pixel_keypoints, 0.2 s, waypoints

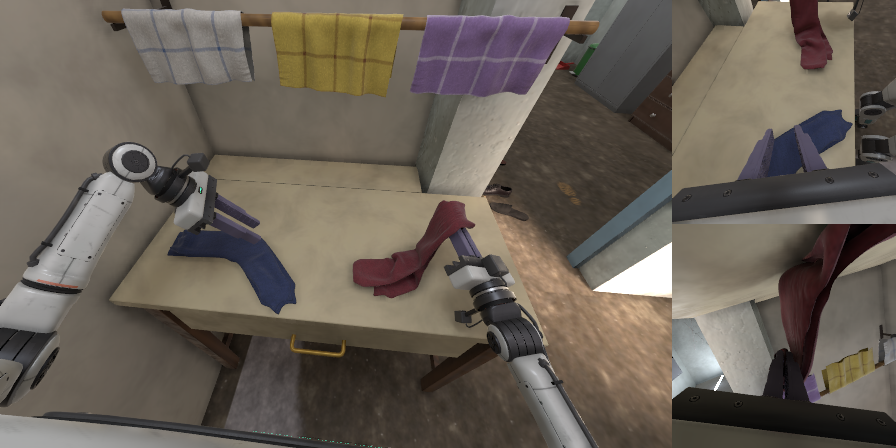R 260 -13 574, -14 -79 60, -89 -17 -43, 4. L -196 15 597, 55 44 71, 24 73 -64, 38. Base. Head 6 49. Camera 1338, 0 -66 -75

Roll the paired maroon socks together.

R645563496623495496618493502 L371471500 B500500500
